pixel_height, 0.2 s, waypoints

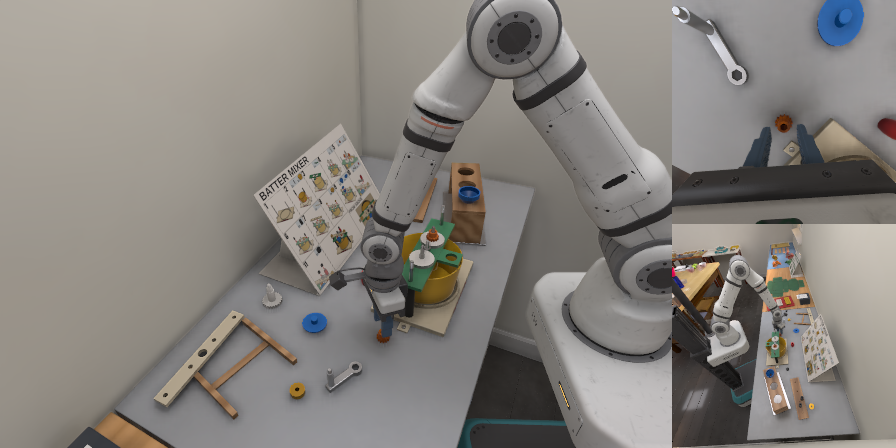R 50 693 577, 0 100 1, -27 -1 96, 34. Base. Camera 741, -4 60 80, 100 7 0

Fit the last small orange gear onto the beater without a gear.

R382326036500497500500 B500500500
